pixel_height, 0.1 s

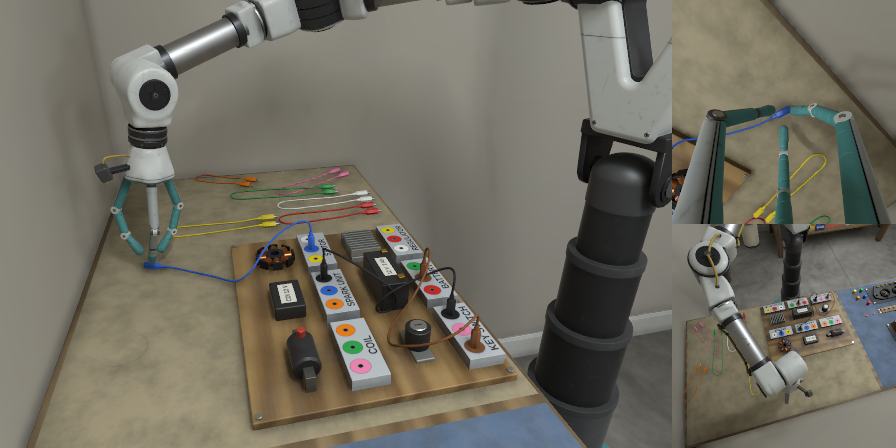R -334 446 794, -15 99 1, -42 -7 91, 28, tips 0 -22 199, 16 9 199, -19 11 199. Base. Camera 474, 0 44 90, 100 0 0

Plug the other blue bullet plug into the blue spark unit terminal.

R153258009500502500499t500500500i500501500m500500500 B500500500
